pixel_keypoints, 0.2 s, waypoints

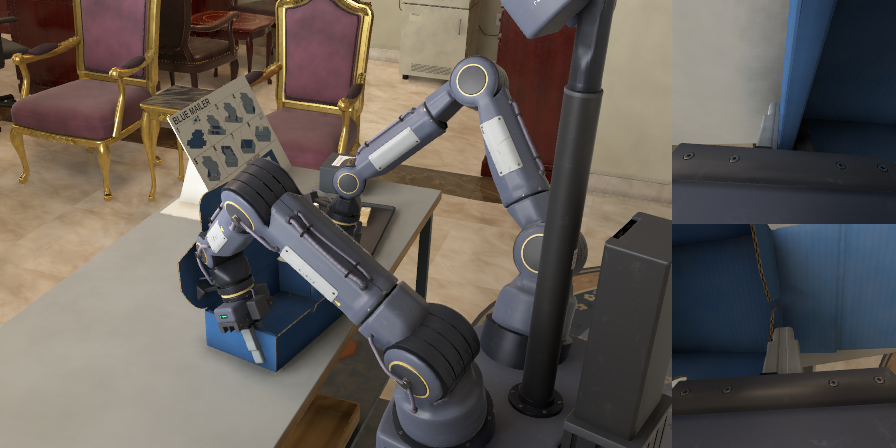R -15 108 1778, -21 90 39, 51 -24 83, 0. L -139 244 1587, 32 92 22, 52 -37 77, 9. Base. Camera 945, 2 -90 -44

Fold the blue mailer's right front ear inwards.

R496511483481590482488585486 L404612502430693500422702503 B500500500
